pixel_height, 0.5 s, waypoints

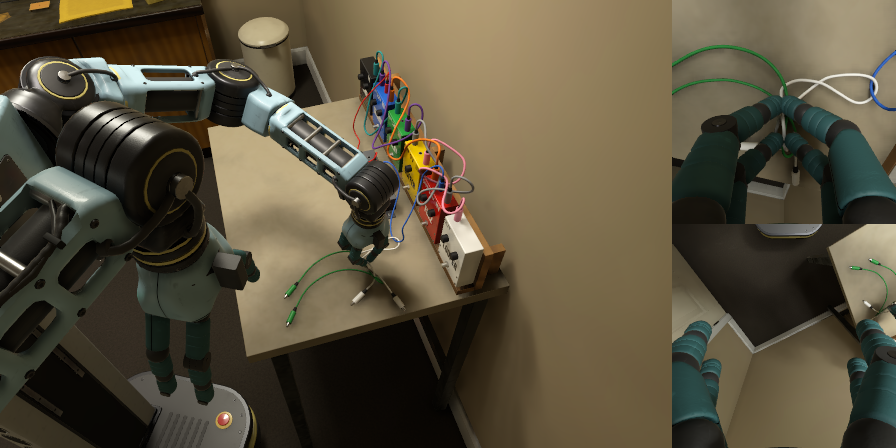R -141 443 231, 0 100 0, 23 0 97, 112, tips 19 -66 131, 19 66 131, -19 66 131, -19 -66 131. L 19 819 581, -7 99 12, 85 0 52, 0, tips 19 4 132, 19 -7 133, -19 -8 133, -19 8 133. Base. Camera 888, -3 78 62, 100 4 0

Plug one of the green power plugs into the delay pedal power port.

R211323445 L361226128500500500500t500489495i500518491m500520491r500480491 B500500500
